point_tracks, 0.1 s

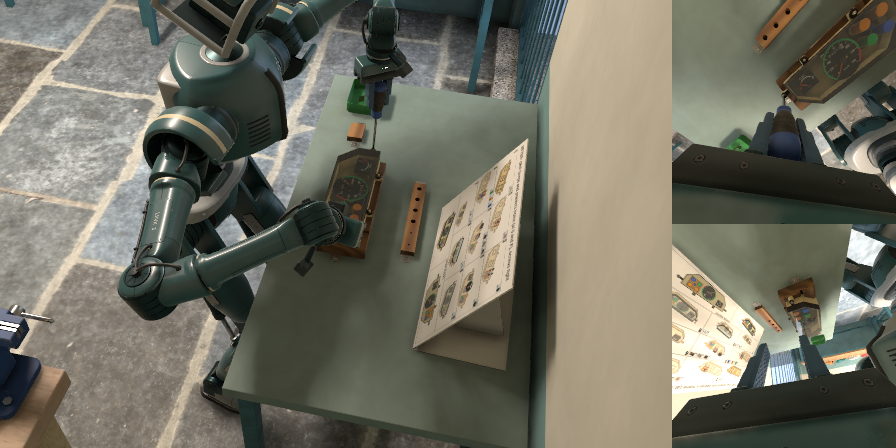R 14 8 1356, 22 4 97, -93 -29 22, 42. L 98 -291 1671, -2 69 72, -92 27 -27, 29. Base. Camera 1256, 3 -68 -74
0: (327.6, 224.7, 1.239)
1: (357.4, 231.9, 1.349)
2: (327.1, 222.4, 1.363)
10: (379.8, 56.1, 1.584)
11: (367.2, 102.1, 1.664)
12: (386.0, 97.6, 1.677)
base: (0.000, 0.000, 0.000)

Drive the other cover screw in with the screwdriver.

0: (327.6, 224.7, 1.239)
1: (357.4, 231.8, 1.349)
2: (327.0, 222.4, 1.363)
10: (379.7, 53.9, 1.579)
11: (373.5, 99.3, 1.662)
12: (380.1, 96.3, 1.670)
